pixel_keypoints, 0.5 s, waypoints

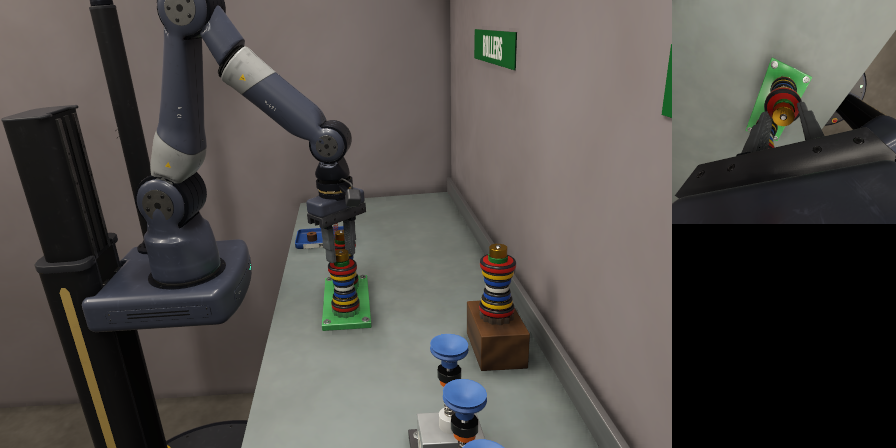R 9 56 1053, 8 93 36, -76 29 -58, 40. Base. Camera 580, -9 -93 -36

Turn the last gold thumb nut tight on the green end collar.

R499455500510531507497549492 B500500500
